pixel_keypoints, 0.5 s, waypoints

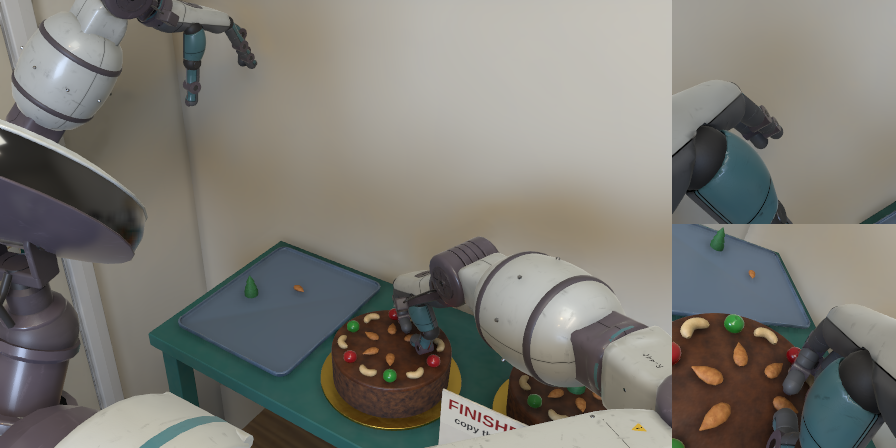R 132 195 1226, 0 83 55, -30 -53 80, 7, tips 24 38 133, 26 77 136, 9 54 91. L -210 -265 1294, 15 74 66, -63 58 -52, 119, tips 22 14 152, 30 -130 154, 6 -130 154. Camera 1726, -2 -86 -52

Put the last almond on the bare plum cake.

R573561498572654496566636500t500498500i500502500m500500502 L366188500
